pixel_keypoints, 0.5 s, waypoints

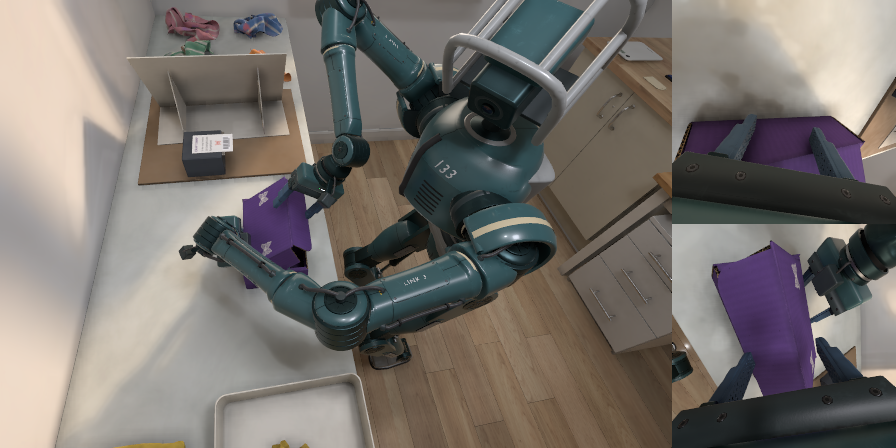R -100 -38 823, -62 52 58, -77 -26 -58, 80. L -243 56 875, -4 16 99, -10 -98 16, 70. Base. Camera 815, 10 -58 -81

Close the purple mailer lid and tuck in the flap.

R477437514469490516432476524 L391523500402505500404558500 B500500500
